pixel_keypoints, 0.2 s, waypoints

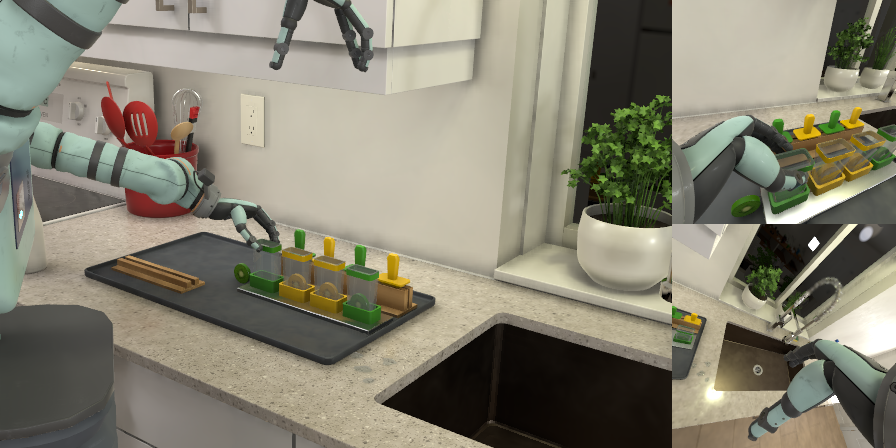R -20 -188 950, -3 95 30, 97 -5 25, 81, tips 13 -10 103, 18 89 104, 3 90 105. L -125 33 1473, 57 79 -22, -60 22 -77, 29, tips 14 -16 105, 18 -58 106, 4 -58 105. Base. Camera 563, 2 -96 -29

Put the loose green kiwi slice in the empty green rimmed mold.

R484116500440256500524256500 L393436496417519491442507501t499507499i500490499m500489500 B500500500
